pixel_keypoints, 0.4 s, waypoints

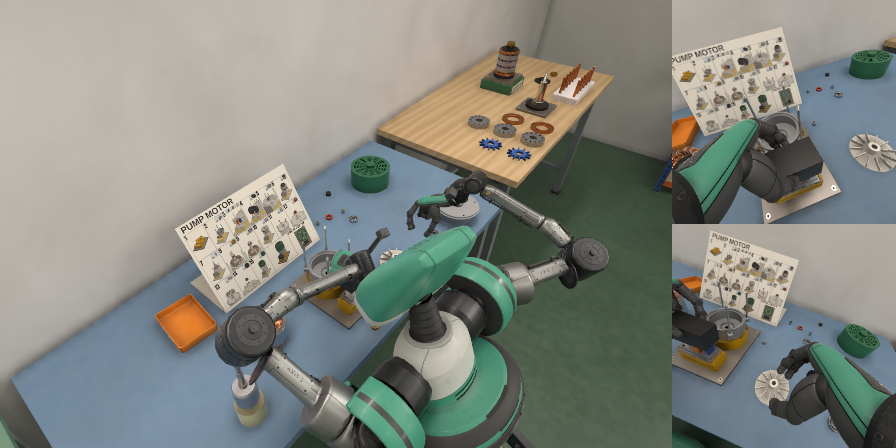R 254 15 1294, -23 88 41, -75 -43 51, 37, tips 15 21 124, 24 73 126, 6 73 126, -10 40 66, -21 39 59. L 54 133 1209, 31 46 83, 76 41 -51, 39, tips 16 -19 124, 23 -74 125, 7 -74 125, -10 -43 56, -22 -42 51. Base. Camera 1056, -3 -75 -66

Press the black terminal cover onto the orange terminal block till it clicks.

R594453500591513498573499502t500500500i500500500m500500500r500500500l499500500 L505547506524577509512566503t505456482i498524493m499522492r500501501l500500500
